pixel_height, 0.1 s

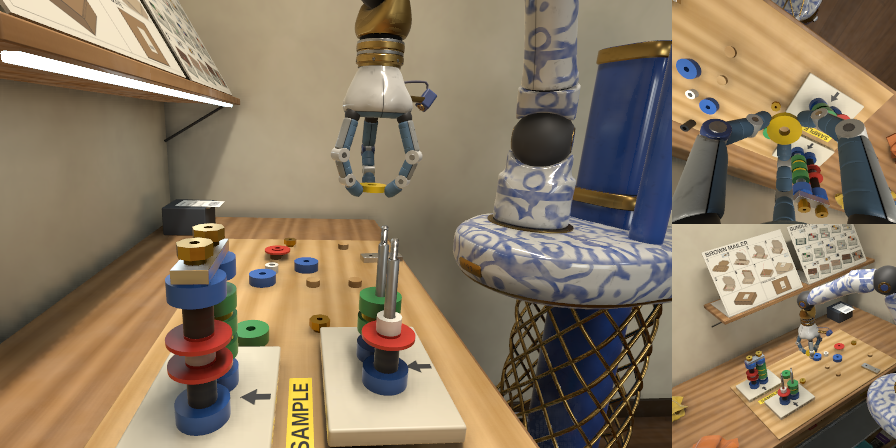R 51 79 534, 0 100 1, 7 1 -100, 34, tips 0 -25 146, 22 13 145, -21 13 145. Base. Camera 300, 1 25 97, 100 -4 0

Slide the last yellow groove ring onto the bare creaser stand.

R378186227499500500485t500509496i488493495m511493495 B500500500
